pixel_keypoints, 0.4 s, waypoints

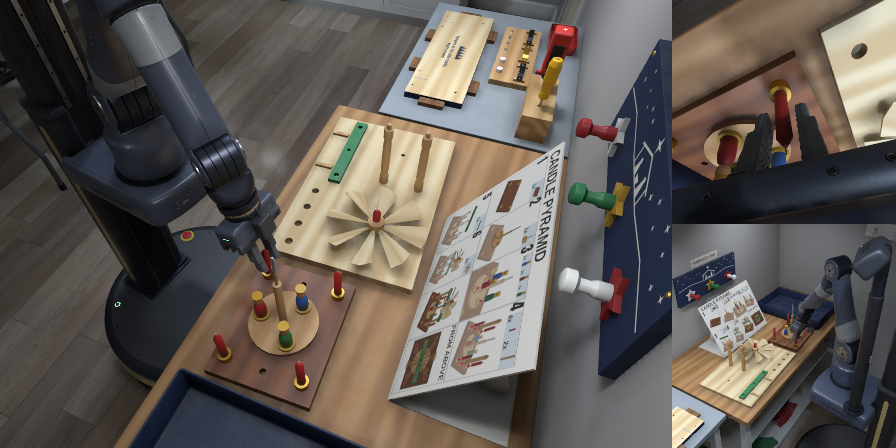R -126 64 857, 23 72 66, 50 -67 56, 25. Base. Camera 774, 0 -64 -77

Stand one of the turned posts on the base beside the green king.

R402435463419526467434500468 B500500500
